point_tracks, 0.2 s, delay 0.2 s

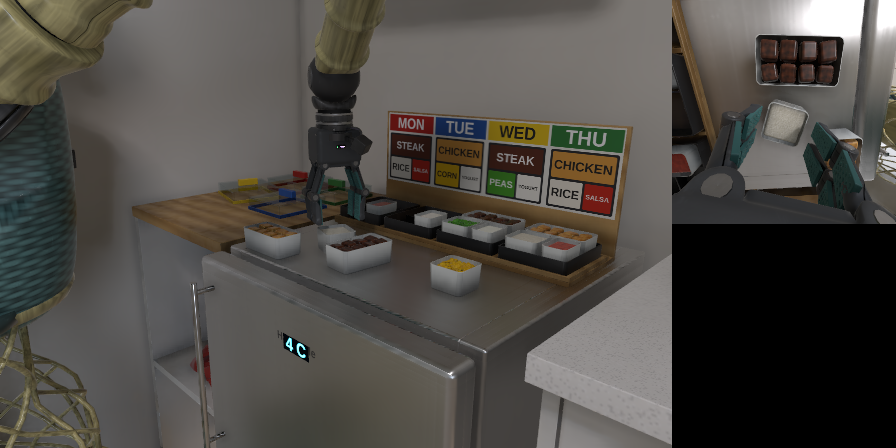R -1 -23 964, 1 96 28, -93 12 -35, 66. Base. Camera 315, -1 -96 -27
0: (333.7, 142.3, 0.930)
1: (356.8, 207.6, 0.979)
2: (311.7, 212.8, 0.948)
base: (0.000, 0.000, 0.000)

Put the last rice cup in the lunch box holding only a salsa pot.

0: (334.3, 157.6, 0.937)
1: (357.3, 221.7, 0.985)
2: (312.4, 227.2, 0.955)
